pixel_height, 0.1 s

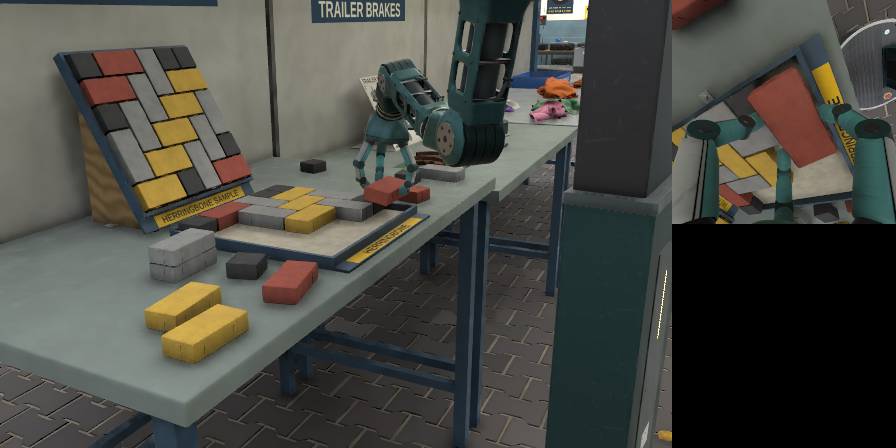R 87 328 1362, -12 99 6, 2 6 -100, 63, tips 0 -34 150, 45 26 152, -29 17 150. Base. Camera 414, -1 29 96, 100 2 0

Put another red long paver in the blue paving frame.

R380183084501501500485t500516494i460477485m523487489
